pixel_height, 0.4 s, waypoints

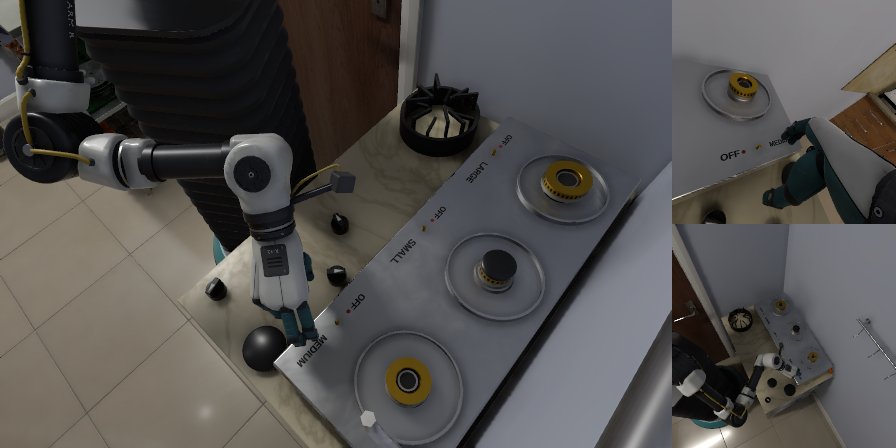R -96 567 216, 10 100 -2, 2 -2 -100, 80, tips 15 -1 124, 23 94 125, 6 94 125, -10 41 64, -22 40 58. Base. Camera 683, -8 84 53, 100 9 0

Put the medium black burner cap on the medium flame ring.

R266272049500498511499t500500500i500500500m500500500r500499502l501499502 B500500500
